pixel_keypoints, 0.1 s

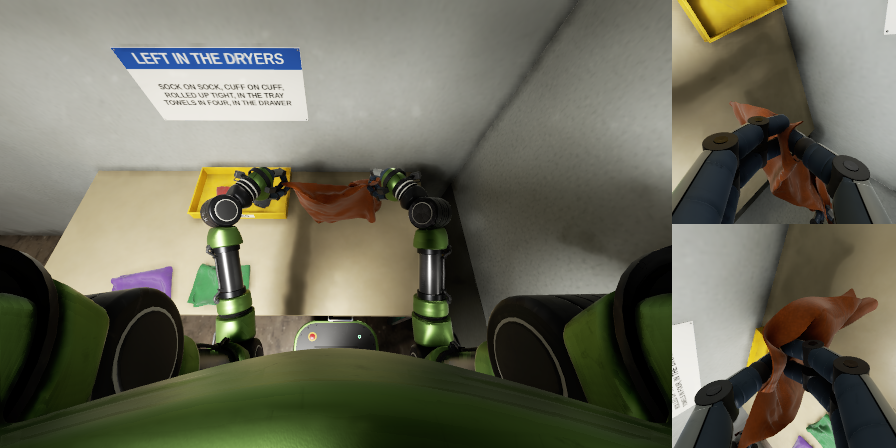R 114 -120 747, -33 -15 93, 39 88 28, 0, tips 0 -8 147, 12 7 148, -12 6 147. L -159 -122 748, 34 -14 93, 40 -87 -28, 0, tips 0 4 145, 12 -4 147, -12 -4 147. Base. Head 0 63. Camera 1784, 0 -45 -89

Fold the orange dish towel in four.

R561440500t500509496i500493497m500493497 L423439500450433498446446502t500476485i500519490m500520489 B500500500 E500500
